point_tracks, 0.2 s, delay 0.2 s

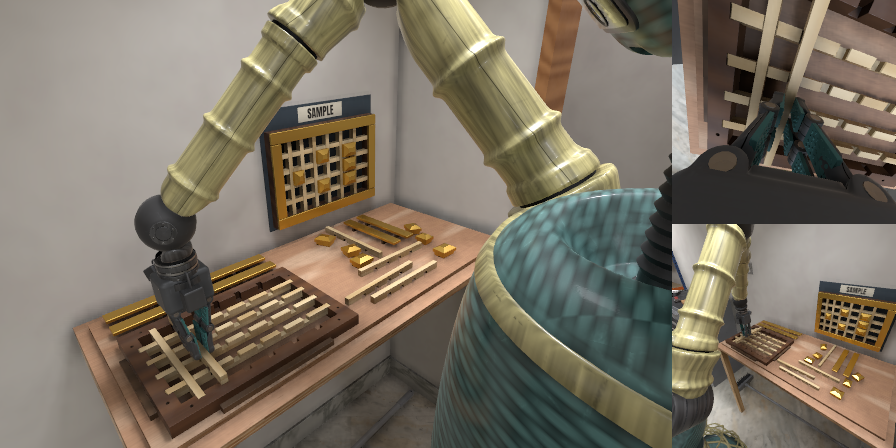R -244 206 706, 6 91 42, 75 -32 58, 11. Camera 533, -3 -91 -41
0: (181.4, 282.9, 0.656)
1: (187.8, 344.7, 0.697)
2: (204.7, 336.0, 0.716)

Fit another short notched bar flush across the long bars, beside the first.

0: (182.7, 288.5, 0.660)
1: (192.0, 348.0, 0.705)
2: (202.9, 342.2, 0.717)
